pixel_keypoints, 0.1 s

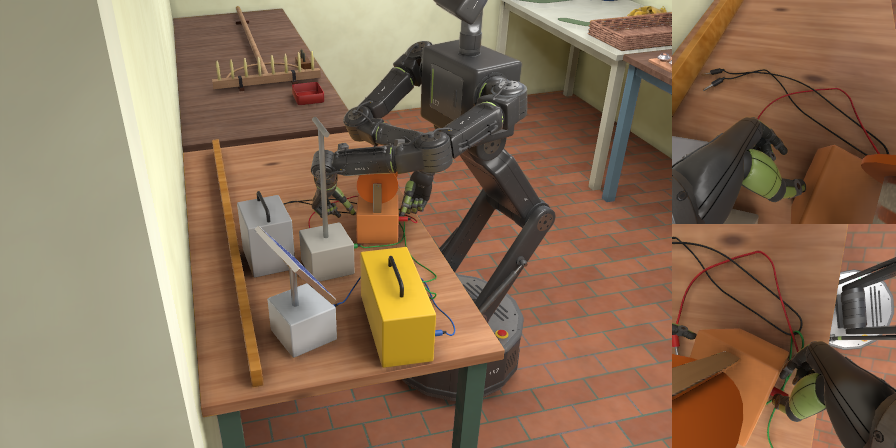R 195 -32 1955, -41 84 -35, -1 37 93, 12, tips 12 28 124, 16 66 125, 6 44 73, -10 41 65, -22 39 59. L 19 -31 1954, 57 69 45, 65 -5 -75, 30, tips 21 -11 126, 15 -68 125, 6 -44 75, -10 -40 66, -21 -39 60. Base. Camera 1891, -3 -85 -53

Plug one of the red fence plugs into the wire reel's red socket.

R580430501566475499564483503t501496500i499506500m500500501r500500501l500500500 L482440500509482502501484498t494488499i500500500m500501500r500500501l500499499 B500500500
